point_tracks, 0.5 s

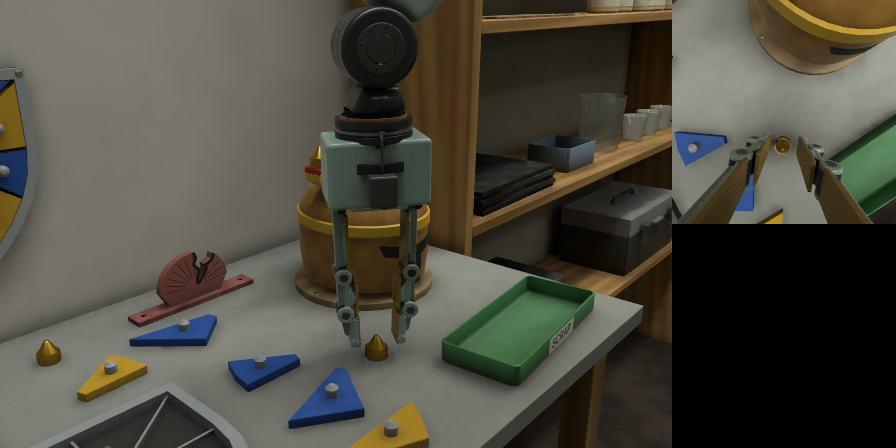R 51 125 809, 3 95 32, 99 -7 11, 45. Camera 420, -3 -95 -32
0: (373.9, 232.2, 0.771)
1: (349.9, 323.5, 0.806)
2: (400.2, 319.1, 0.813)

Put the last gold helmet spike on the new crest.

0: (373.9, 244.5, 0.777)
1: (349.5, 334.6, 0.811)
2: (399.5, 330.5, 0.818)
